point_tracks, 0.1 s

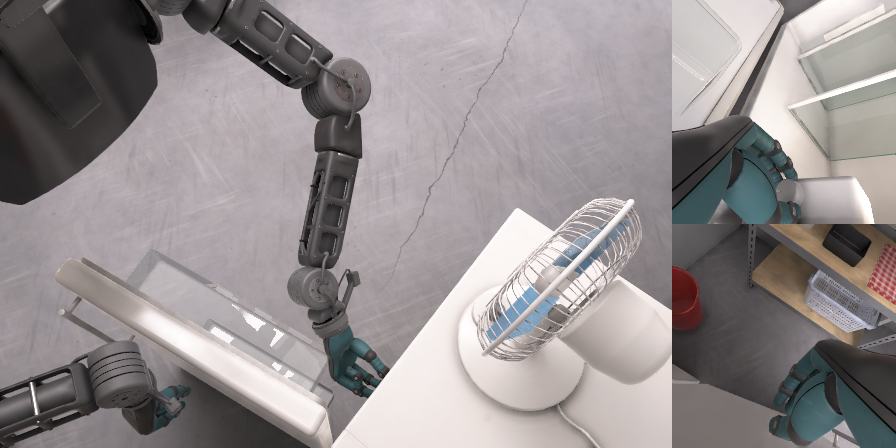R -271 304 987, 39 0 92, -52 82 22, 11, tips 15 34 125, 21 59 125, 4 60 125, -12 60 122. L 87 290 1012, 77 58 -26, 30 -70 -65, 20, tips 14 -23 124, 25 -58 125, 6 -59 126, -11 -43 55. Camera 1810, -1 -41 -91
0: (129.6, 419.7, 0.876)
1: (183.4, 390.9, 0.983)
2: (175.2, 404.4, 0.990)
3: (0.015, 0.034, 0.125)
4: (0.021, 0.059, 0.125)
5: (0.004, 0.060, 0.125)
6: (-0.012, 0.060, 0.122)
10: (331.7, 343.0, 1.044)
11: (387.6, 379.9, 0.999)
12: (379.6, 391.5, 1.025)
13: (0.014, -0.023, 0.124)
14: (0.025, -0.058, 0.125)
15: (0.006, -0.059, 0.126)
16: (-0.011, -0.043, 0.055)

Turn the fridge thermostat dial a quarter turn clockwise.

0: (129.6, 419.6, 0.876)
1: (183.3, 390.9, 0.984)
2: (175.2, 404.2, 0.990)
3: (0.015, 0.034, 0.124)
4: (0.021, 0.060, 0.125)
5: (0.004, 0.059, 0.126)
6: (-0.013, 0.060, 0.122)
10: (331.2, 343.5, 1.043)
11: (385.6, 382.7, 1.003)
12: (380.5, 389.9, 1.020)
13: (0.015, -0.036, 0.121)
14: (0.023, -0.054, 0.124)
15: (0.006, -0.052, 0.123)
